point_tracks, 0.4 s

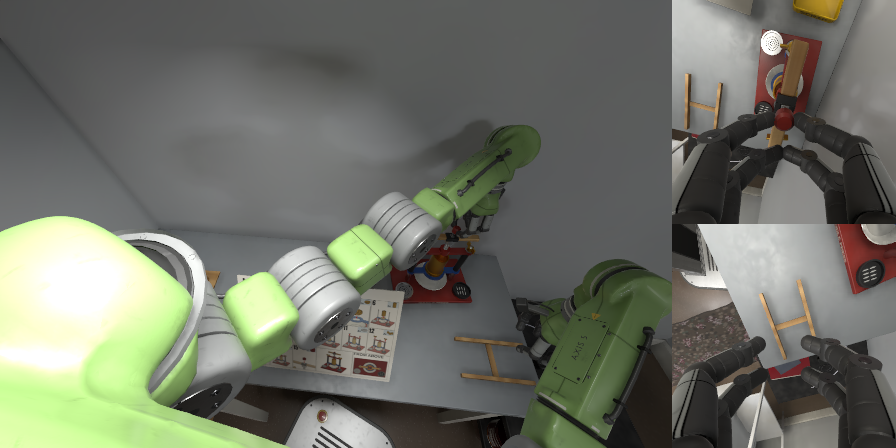R 437 261 584, 0 64 77, 39 -71 59, 34, tips 18 -25 147, 18 25 147, -18 26 147, -18 -25 147. L 346 9 705, 1 64 77, -16 -76 63, 14, tips 19 15 146, 18 -15 146, -18 -6 143, -18 6 143. Base. Head 28 50. Camera 856, 0 -64 -77
0: (565.9, 320.4, 0.492)
1: (530.1, 351.3, 0.568)
2: (528.9, 327.9, 0.600)
3: (0.018, -0.025, 0.147)
4: (0.018, 0.025, 0.147)
5: (-0.018, 0.026, 0.147)
6: (-0.018, -0.025, 0.147)
10: (481.2, 194.0, 0.613)
11: (459.6, 221.4, 0.716)
12: (465.5, 231.1, 0.694)
13: (0.019, 0.015, 0.146)
14: (0.018, -0.015, 0.146)
15: (-0.018, -0.006, 0.143)
16: (-0.018, 0.006, 0.143)
base: (0.000, 0.000, 0.000)
head: (0.488, 0.875)

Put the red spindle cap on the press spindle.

0: (565.4, 320.2, 0.492)
1: (529.9, 351.2, 0.568)
2: (528.7, 327.8, 0.600)
5: (-0.018, 0.025, 0.147)
10: (478.7, 197.4, 0.621)
11: (458.9, 226.0, 0.720)
12: (462.3, 231.6, 0.707)
13: (0.019, 0.003, 0.141)
14: (0.018, 0.002, 0.139)
15: (-0.018, 0.000, 0.140)
16: (-0.018, 0.000, 0.140)
head: (0.486, 0.875)
